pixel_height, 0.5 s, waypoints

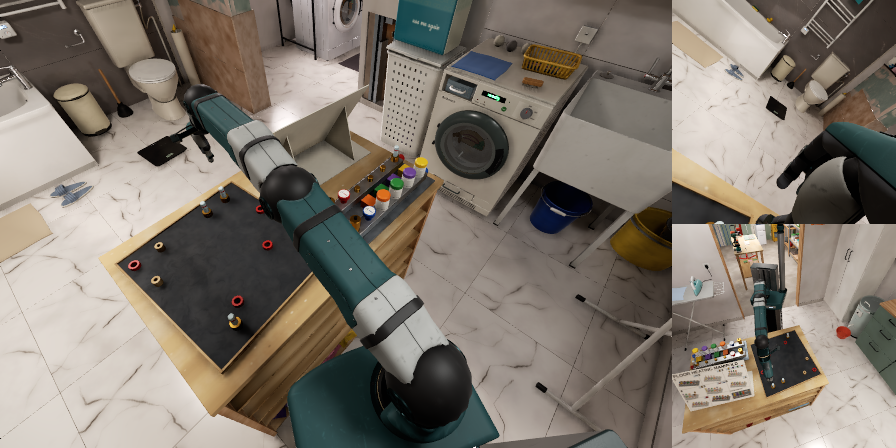R -379 570 709, 0 100 0, -62 0 79, 18, tips 15 24 124, 15 70 125, 6 43 74. Base. Head -18 52. Camera 778, 0 79 62, 100 0 0

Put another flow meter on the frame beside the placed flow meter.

R221188060500500500499t500500500i500499500m500500500 B500500500
